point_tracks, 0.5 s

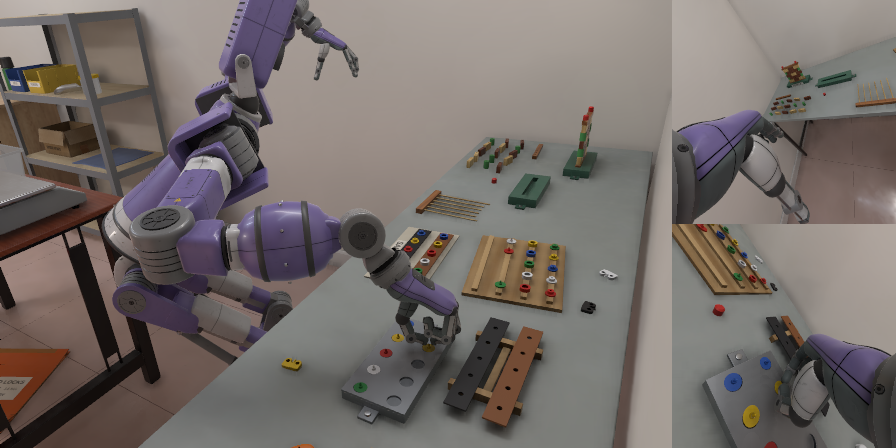R 150 195 778, 4 96 26, 99 -1 -13, 0, tips 17 36 106, 19 53 108, 6 43 69, -10 41 61. L 0 -453 1489, 6 90 43, -99 11 -9, 96, tips 15 12 123, 21 -106 124, 4 -106 125, -13 -107 122. Camera 541, -6 -90 -43
0: (430.2, 275.3, 0.746)
1: (423.3, 346.0, 0.779)
2: (436.1, 346.3, 0.777)
3: (0.017, 0.036, 0.106)
4: (0.019, 0.053, 0.108)
5: (0.006, 0.043, 0.069)
6: (-0.010, 0.041, 0.061)
10: (332.4, 31.5, 1.437)
11: (315.9, 75.4, 1.484)
12: (353.8, 72.1, 1.494)
13: (0.015, 0.012, 0.123)
14: (0.021, -0.106, 0.124)
15: (0.004, -0.106, 0.125)
16: (-0.013, -0.107, 0.122)

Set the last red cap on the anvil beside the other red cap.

0: (430.1, 275.3, 0.746)
1: (421.5, 346.0, 0.780)
2: (437.7, 346.3, 0.776)
3: (0.017, 0.033, 0.107)
4: (0.018, 0.062, 0.108)
5: (0.006, 0.043, 0.074)
6: (-0.010, 0.040, 0.066)
10: (332.4, 31.5, 1.437)
11: (316.0, 75.4, 1.483)
12: (353.8, 72.1, 1.494)
